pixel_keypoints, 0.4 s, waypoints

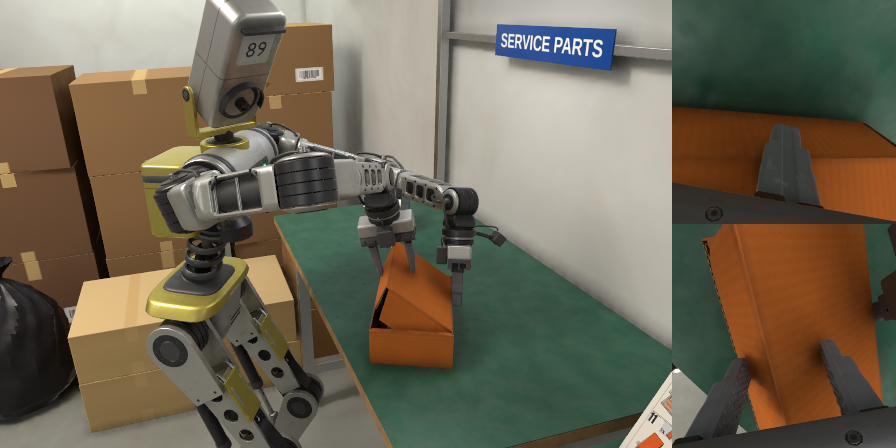R 126 91 1170, 24 86 45, 96 -15 -23, 58. L 256 162 1180, -1 100 7, -18 6 -98, 0. Base. Camera 1469, -4 -93 -37

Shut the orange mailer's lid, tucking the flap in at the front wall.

R542510511543585509575576509 L621528500619613500619611500
